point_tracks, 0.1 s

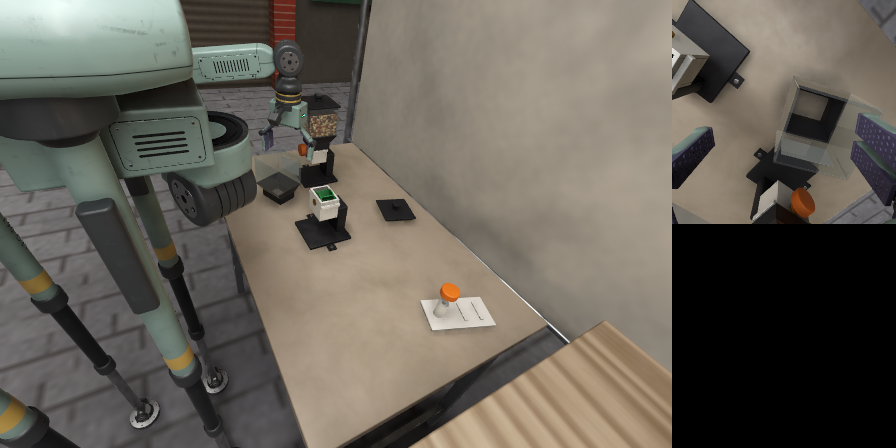R -134 -198 872, -10 76 65, -92 -31 22, 120. Base. Camera 608, 10 -75 -65
0: (287.6, 111.0, 0.795)
1: (309.9, 159.7, 0.857)
2: (266.0, 146.8, 0.888)
base: (0.000, 0.000, 0.000)

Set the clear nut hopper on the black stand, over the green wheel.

0: (280.6, 106.4, 0.809)
1: (301.0, 156.1, 0.863)
2: (262.5, 140.3, 0.911)
